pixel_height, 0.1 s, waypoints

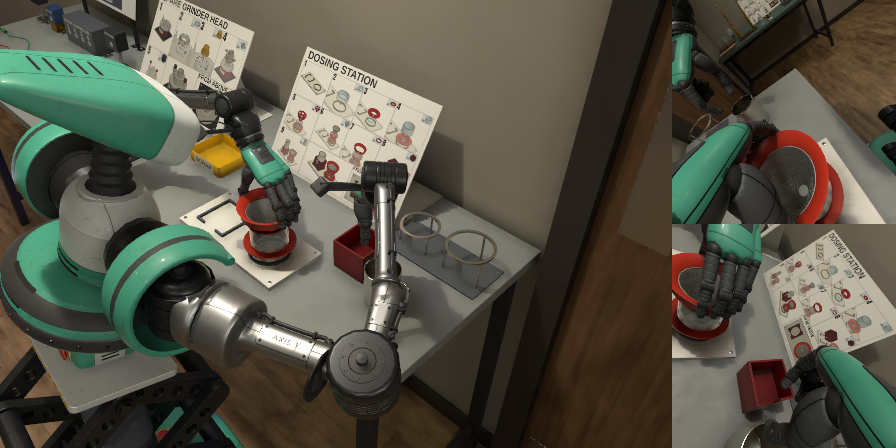R 50 799 942, -1 100 -1, -9 1 100, 25, tips 15 19 125, 15 75 125, 6 43 74, -10 40 66, -22 39 60. L -151 831 1043, -6 100 -7, -70 1 72, 96, tips 19 15 121, 23 -116 118, 3 -111 123, -14 -112 119, -28 -105 102. Base. Camera 957, 0 64 77, 100 0 0

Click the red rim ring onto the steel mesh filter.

R362229158501499500501t500500500i500500500m500499500r501499499l500500500 L263208129500500499500t498463503i498525507m501514502r502508503l500500500 B500500500
